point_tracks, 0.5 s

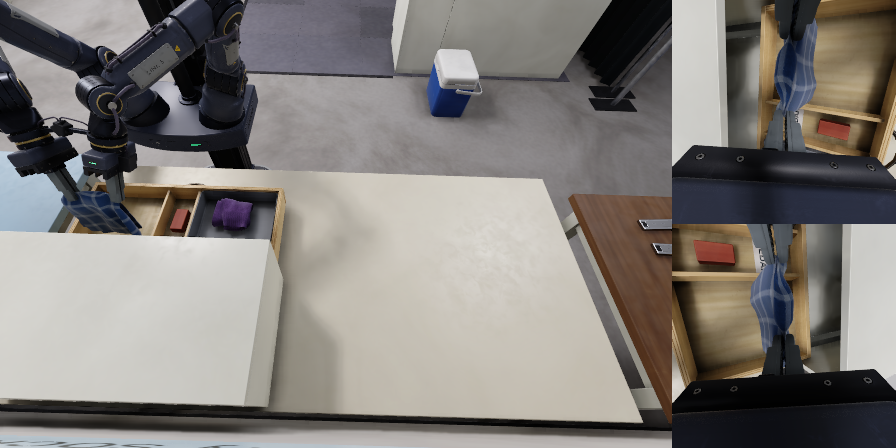R -617 -69 721, 18 83 53, -2 54 -84, 3. L -513 -66 722, -24 82 53, 2 -54 84, 3. Base. Camera 824, 2 -52 -85
0: (36.8, 144.2, 0.658)
1: (75.6, 191.4, 0.731)
2: (68.4, 195.9, 0.712)
10: (108.8, 146.6, 0.659)
11: (119.3, 192.9, 0.731)
12: (113.3, 197.3, 0.712)
base: (0.000, 0.000, 0.000)

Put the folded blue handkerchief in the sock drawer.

0: (31.0, 179.3, 0.677)
1: (66.3, 224.3, 0.741)
2: (59.6, 228.4, 0.724)
10: (100.4, 181.8, 0.677)
11: (109.8, 225.4, 0.743)
12: (103.0, 230.4, 0.722)
